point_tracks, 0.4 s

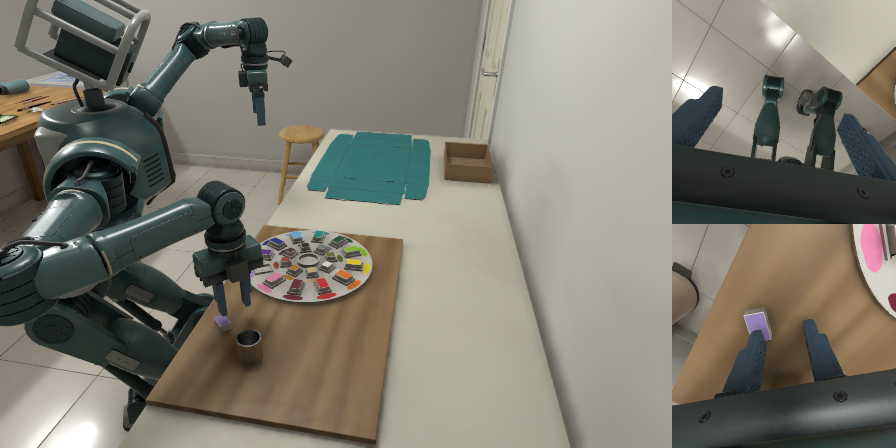R -189 147 871, 0 87 49, 81 -28 51, 36. L -207 -295 1264, -1 88 48, 24 47 -85, 110. Base. Camera 607, 1 -87 -48
0: (226.1, 247.4, 0.813)
1: (219.1, 308.1, 0.857)
2: (247.1, 296.8, 0.886)
10: (254.6, 67.3, 1.206)
11: (260.6, 120.4, 1.209)
12: (255.7, 107.2, 1.319)
base: (0.000, 0.000, 0.000)

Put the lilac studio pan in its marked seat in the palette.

0: (212.2, 254.1, 0.805)
1: (205.2, 314.9, 0.848)
2: (234.2, 304.0, 0.877)
10: (254.7, 67.3, 1.206)
11: (260.7, 120.4, 1.209)
12: (255.8, 107.1, 1.319)
